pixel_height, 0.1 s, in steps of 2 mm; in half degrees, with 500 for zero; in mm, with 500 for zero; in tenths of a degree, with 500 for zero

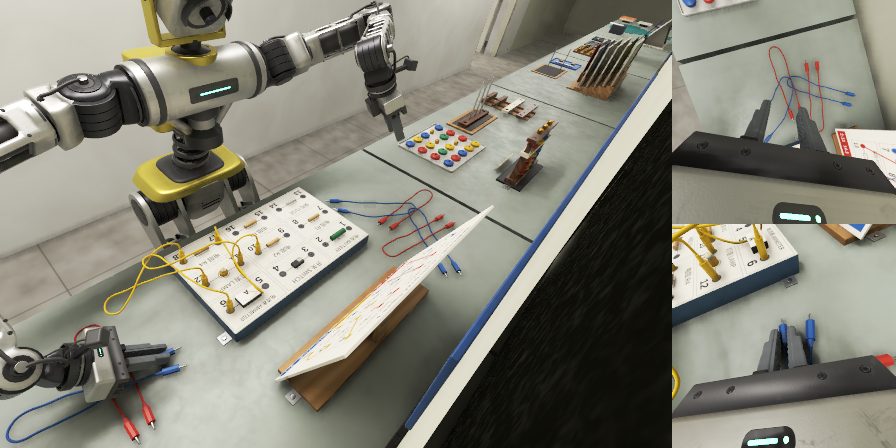R -259 655 326, 67 57 47, 57 0 -82, 11. L 195 410 819, 45 88 15, 31 0 -95, 37. Base. Camera 1470, 7 67 74, 99 -11 0

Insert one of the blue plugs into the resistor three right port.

R158350414500500501489 L395130530 B500500500
